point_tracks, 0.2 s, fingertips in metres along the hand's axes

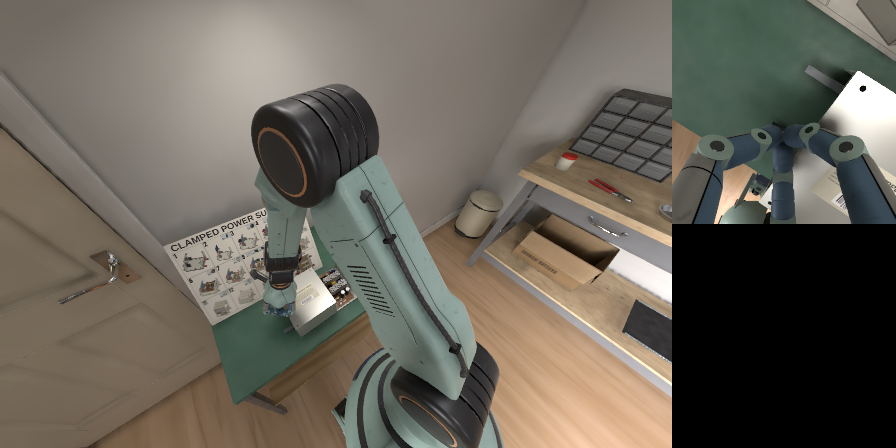R -172 264 687, -17 76 63, 81 -26 53, 3, tips 0 -10 146, 8 3 146, -8 4 146. Base. Camera 769, 0 -68 -73
0: (279.6, 286.5, 0.611)
1: (275.5, 310.7, 0.681)
2: (282.4, 307.3, 0.693)
3 thumb: (0.000, -0.010, 0.146)
4 index: (0.008, 0.003, 0.146)
5 middle: (-0.008, 0.004, 0.146)
base: (0.000, 0.000, 0.000)

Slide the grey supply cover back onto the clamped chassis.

0: (286.8, 282.5, 0.619)
1: (281.8, 307.0, 0.689)
2: (289.0, 303.4, 0.702)
4 index: (0.008, 0.005, 0.147)
5 middle: (-0.008, 0.006, 0.147)
